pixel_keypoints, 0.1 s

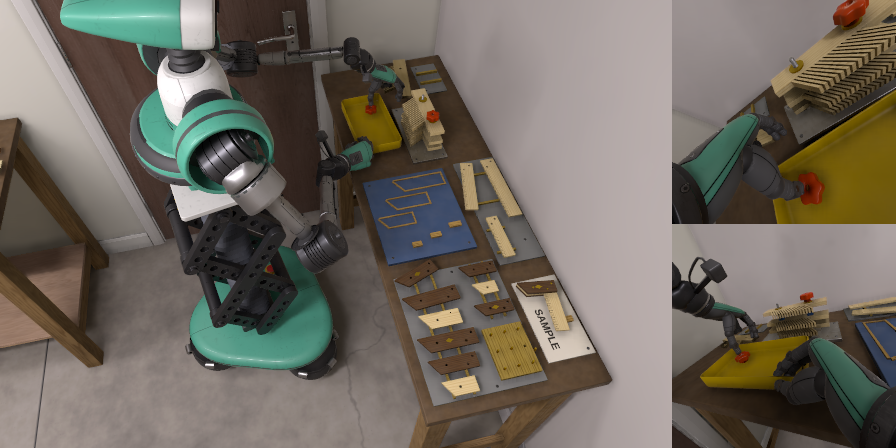R 69 -248 1601, 1 -37 93, 96 -26 -11, 0, tips 15 40 124, 24 53 125, 6 51 125, -10 43 56, -22 42 51. L 159 -406 1699, 4 59 80, -97 22 -12, 76, tips 16 -1 124, 23 -92 126, 7 -92 125, -10 -40 66, -22 -39 60. Base. Camera 2033, -4 -59 -81

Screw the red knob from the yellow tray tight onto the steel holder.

R522392500518380500524377500t506532484i494479488m498481487r500500500l501499501 L548271498530321498561311499t500499500i500500500m500500500r500500501l501500501 B500500500
